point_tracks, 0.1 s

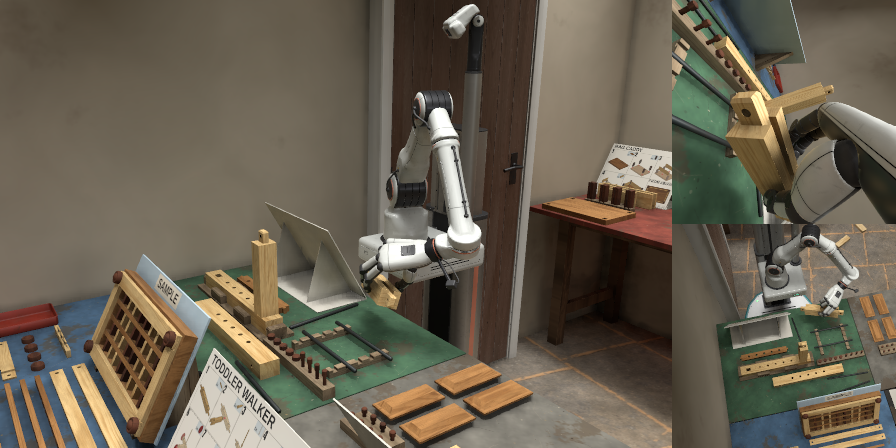R 129 180 1790, -31 60 74, -95 -25 -19, 49, tips 22 31 177, 34 101 178, 9 101 178, -14 60 79, -31 59 72. Base. Camera 1595, 0 -96 -29
0: (395.8, 262.6, 1.701)
1: (391.3, 288.7, 1.796)
2: (368.7, 283.1, 1.783)
3: (0.022, 0.031, 0.177)
4: (0.034, 0.101, 0.178)
5: (0.009, 0.101, 0.178)
6: (-0.014, 0.060, 0.079)
7: (-0.031, 0.059, 0.072)
base: (0.000, 0.000, 0.000)

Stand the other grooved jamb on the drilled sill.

0: (385.3, 257.4, 1.705)
1: (377.8, 284.8, 1.794)
2: (360.3, 277.8, 1.788)
3: (0.024, 0.072, 0.163)
4: (0.032, 0.079, 0.172)
5: (0.008, 0.080, 0.171)
